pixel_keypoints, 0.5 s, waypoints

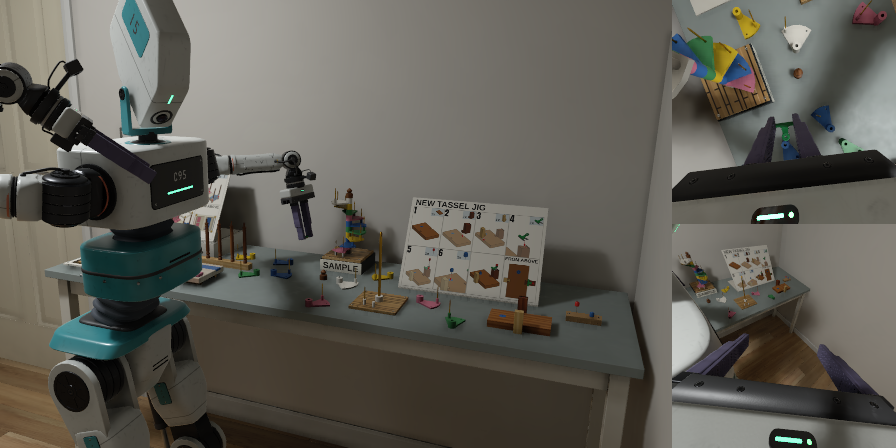R -356 -100 1098, 74 53 42, 37 20 -91, 128. L -104 38 2014, 19 98 11, -56 20 -81, 31. Base. Camera 1435, 1 -97 -24

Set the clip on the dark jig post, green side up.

R250362500306412500312426500 L468440413476495408484492405
